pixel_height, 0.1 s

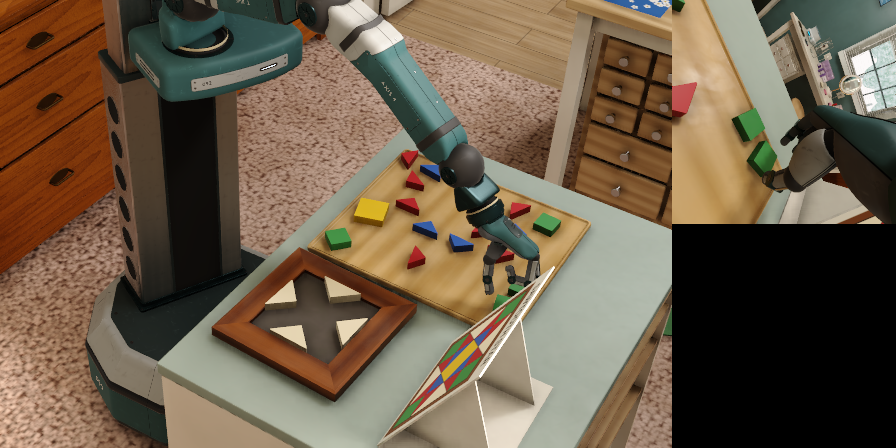R 342 1300 1363, -9 94 -32, 95 -2 -31, 30, tips 15 16 124, 15 78 126, 6 44 75. Base. Camera 1352, 2 65 76, 100 -4 0

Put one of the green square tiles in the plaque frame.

R505298035500500500499t500500500i500499500m500500500 B500500500
